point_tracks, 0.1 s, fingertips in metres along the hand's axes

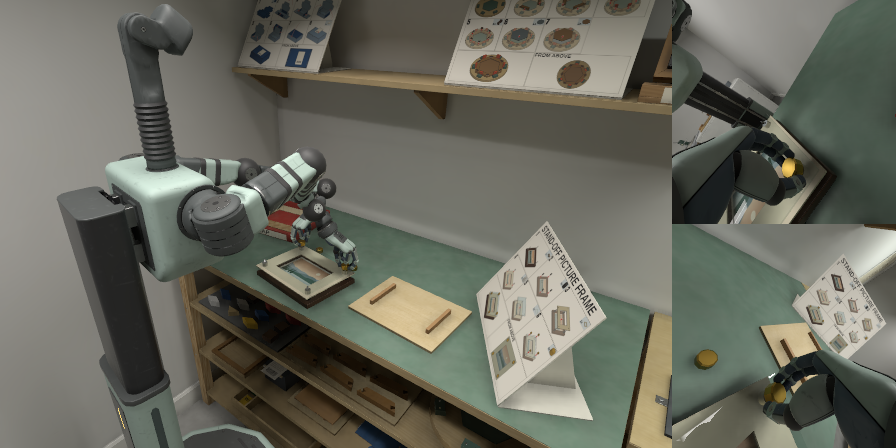R 29 128 1317, 0 90 44, 92 17 -36, 21, tips 12 22 104, 20 56 104, 5 56 104, -8 36 47. L -118 60 1459, 1 90 44, 80 -27 54, 21, tips 14 -23 104, 20 -57 105, 5 -57 105, -9 -36 47. Base. Camera 1617, -1 -90 -43
0: (344.5, 229.8, 1.264)
1: (338.2, 262.4, 1.325)
2: (350.4, 265.2, 1.310)
3 thumb: (0.012, 0.022, 0.104)
4 index: (0.020, 0.056, 0.104)
5 middle: (0.005, 0.056, 0.104)
6 ring: (-0.008, 0.036, 0.047)
10: (299.8, 208.6, 1.407)
11: (306.2, 238.4, 1.470)
12: (296.2, 241.8, 1.448)
13 thumb: (0.014, -0.023, 0.104)
14 index: (0.020, -0.057, 0.105)
15 middle: (0.005, -0.057, 0.105)
16 ring: (-0.009, -0.036, 0.047)
base: (0.000, 0.000, 0.000)

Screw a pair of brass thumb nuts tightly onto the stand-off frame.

0: (344.2, 229.4, 1.264)
1: (337.5, 262.6, 1.321)
2: (350.5, 264.3, 1.312)
3 thumb: (0.011, 0.023, 0.104)
4 index: (0.020, 0.057, 0.105)
5 middle: (0.005, 0.057, 0.104)
6 ring: (-0.008, 0.035, 0.048)
10: (299.9, 208.1, 1.406)
11: (305.7, 237.6, 1.472)
12: (296.8, 241.8, 1.445)
13 thumb: (0.014, -0.022, 0.104)
14 index: (0.019, -0.057, 0.105)
15 middle: (0.005, -0.057, 0.104)
